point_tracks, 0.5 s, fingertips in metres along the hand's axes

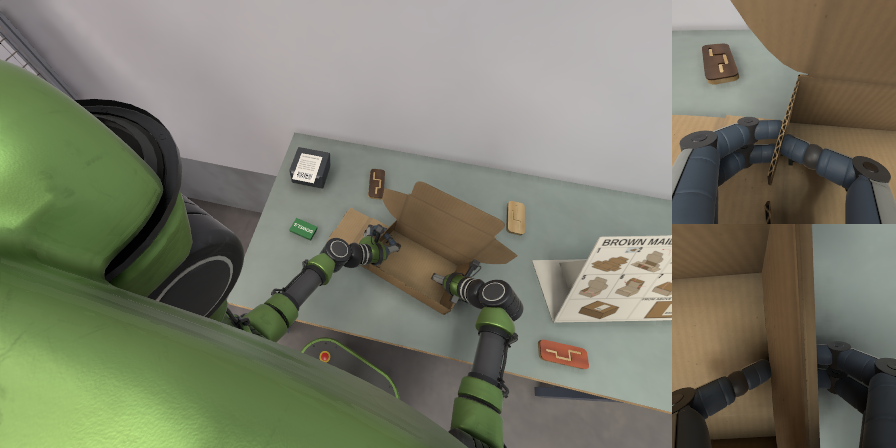R 350 195 930, 16 23 96, 85 46 -26, 22, tips 0 -18 127, 12 21 129, -12 21 129. L 162 30 977, 48 -40 78, 83 48 -27, 0, tips 0 4 126, 12 -8 132, -12 -11 130. Base. Camera 926, 0 -46 -89
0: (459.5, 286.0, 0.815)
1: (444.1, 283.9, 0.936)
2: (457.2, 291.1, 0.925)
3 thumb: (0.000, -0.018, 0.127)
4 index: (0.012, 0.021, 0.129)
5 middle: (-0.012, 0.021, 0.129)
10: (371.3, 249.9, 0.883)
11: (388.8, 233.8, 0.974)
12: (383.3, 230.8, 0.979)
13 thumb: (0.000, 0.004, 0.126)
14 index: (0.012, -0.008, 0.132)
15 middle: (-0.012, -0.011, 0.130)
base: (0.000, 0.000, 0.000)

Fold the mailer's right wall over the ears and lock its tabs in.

0: (458.8, 290.8, 0.812)
1: (447.9, 285.0, 0.932)
2: (455.2, 289.0, 0.926)
3 thumb: (0.000, -0.010, 0.124)
4 index: (0.012, 0.014, 0.127)
5 middle: (-0.012, 0.014, 0.128)
10: (370.6, 252.3, 0.892)
11: (388.8, 235.3, 0.980)
12: (383.3, 232.3, 0.986)
13 thumb: (0.000, -0.011, 0.115)
14 index: (0.012, 0.007, 0.121)
15 middle: (-0.012, 0.005, 0.121)
